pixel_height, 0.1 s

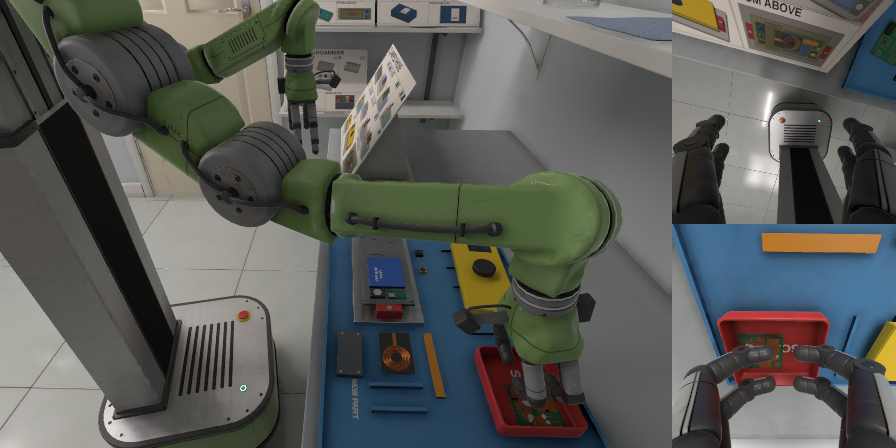R 249 428 257, 21 98 0, -2 0 100, 18, tips 19 -17 131, 18 17 131, -18 17 131, -18 -17 131. L -78 340 814, 0 100 0, 20 0 -98, 126, tips 18 74 147, 18 -74 147, -18 -74 147, -18 74 147. Base. Camera 465, 0 59 80, 100 0 0

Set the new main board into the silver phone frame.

R507340048500486500499t500500500i500500500m500500500r500500500 L302135125500500500500 B500500500
